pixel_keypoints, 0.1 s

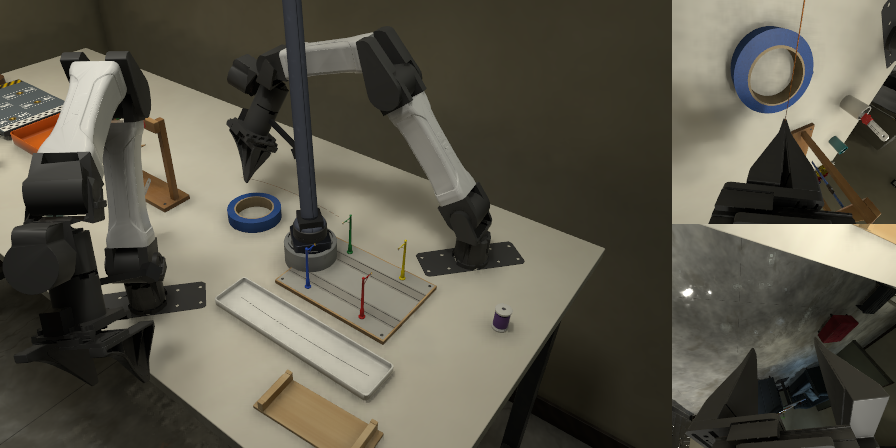R -281 195 753, 16 98 12, 96 -12 -26, 75. L -184 -98 1213, -46 82 35, -68 -7 -73, 0. Camera 1521, 0 -80 -60

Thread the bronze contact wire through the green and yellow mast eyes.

L435355498407429498414431498
